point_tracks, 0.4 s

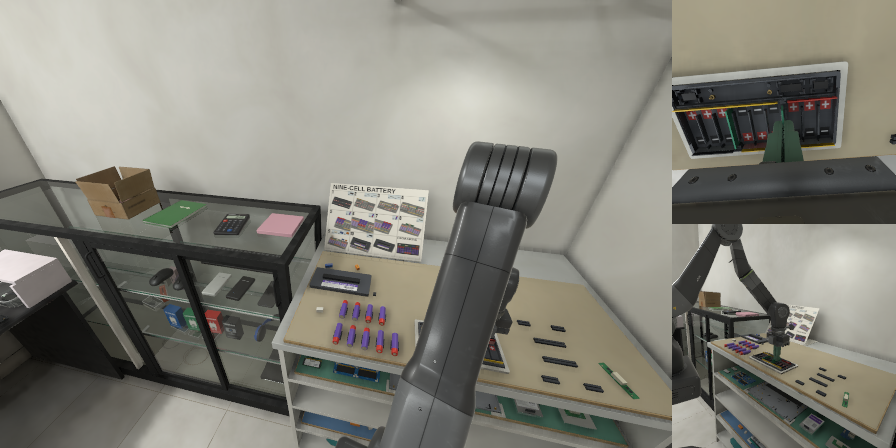R 383 326 738, 0 87 50, 98 10 -19, 1. Base. Camera 1552, 0 -87 -50
0: (485.6, 310.4, 0.678)
1: (469.4, 340.0, 0.740)
2: (477.5, 341.5, 0.736)
base: (0.000, 0.000, 0.000)

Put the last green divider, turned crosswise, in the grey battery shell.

0: (484.8, 313.6, 0.683)
1: (468.8, 342.8, 0.745)
2: (476.5, 344.2, 0.741)
